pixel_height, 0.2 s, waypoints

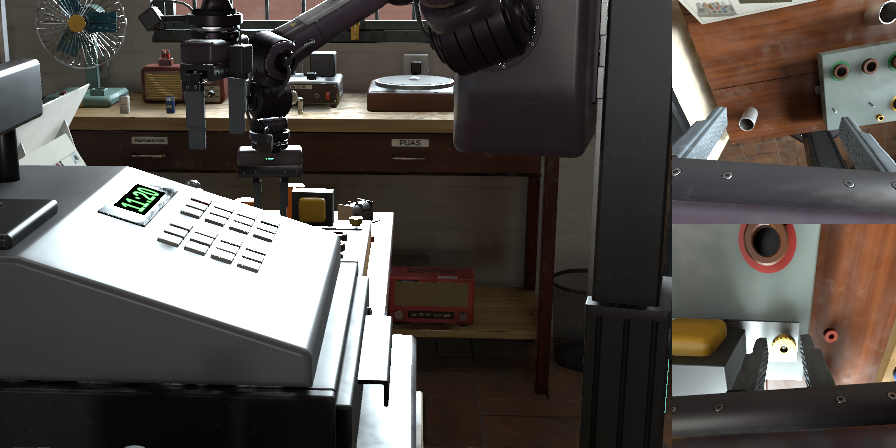R -116 481 1881, 0 100 -1, -100 0 -6, 31. L -154 248 1407, 0 100 0, 33 0 94, 110. Base. Camera 561, 0 26 97, 100 0 0

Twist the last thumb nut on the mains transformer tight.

R270214080499451500500 L217131313 B500500500
